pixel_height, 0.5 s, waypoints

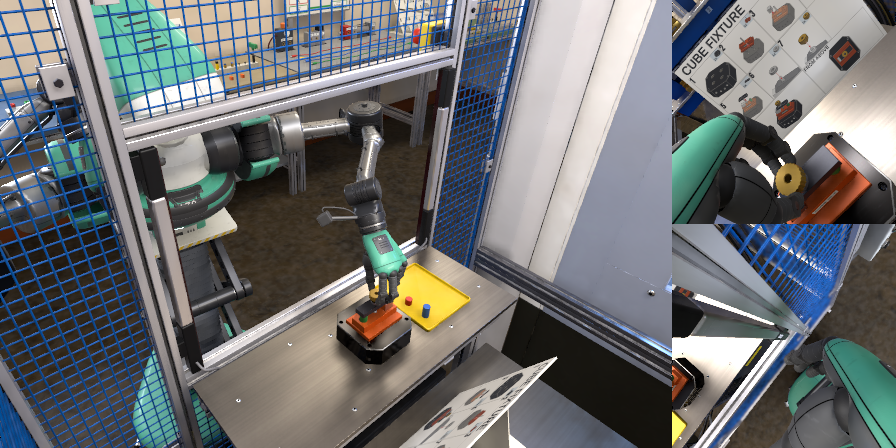R -345 443 758, 76 58 30, -29 72 -63, 96, tips 15 -12 123, 21 106 124, 4 106 125, -13 107 122, -28 104 102. L 101 689 752, 0 100 1, -47 -1 88, 24, tips 15 -27 124, 24 -67 125, 6 -66 125, -10 -40 62, -21 -40 56. Base. Camera 821, 1 56 83, 100 -2 0

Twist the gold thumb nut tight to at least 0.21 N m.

R147189379500501500500 L376292133499604501486t500486497i499507498m500505498r500500496l500499496 B500501500
